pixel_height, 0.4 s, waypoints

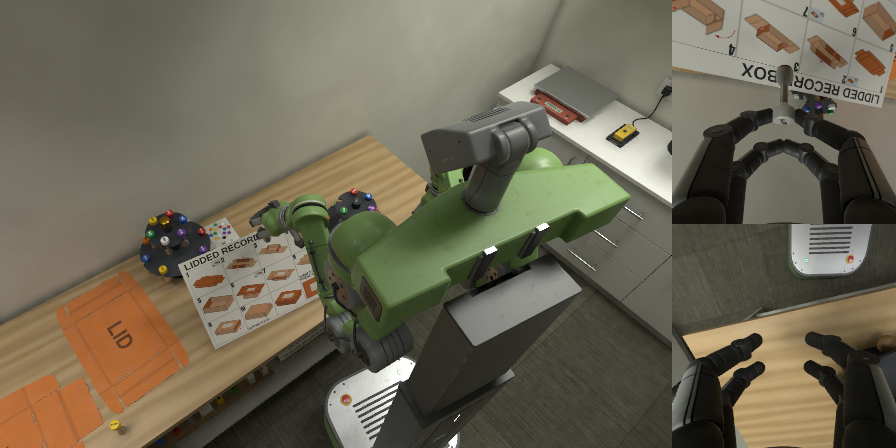R 360 1191 948, 0 100 0, -89 0 -45, 46, tips 18 -31 146, 18 31 147, -18 31 147, -18 -31 147. L -160 974 763, -53 70 47, -67 -1 -74, 17, tips 19 16 145, 18 -17 146, -18 -5 141, -18 5 141. Base. Camera 1324, 3 79 61, 100 -4 0

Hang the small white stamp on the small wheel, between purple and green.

R428220133500500500501t500500500i500500500m500500500r500500500 L313213316500535500485t500471484i500541475m500527483r500473483 B500500500
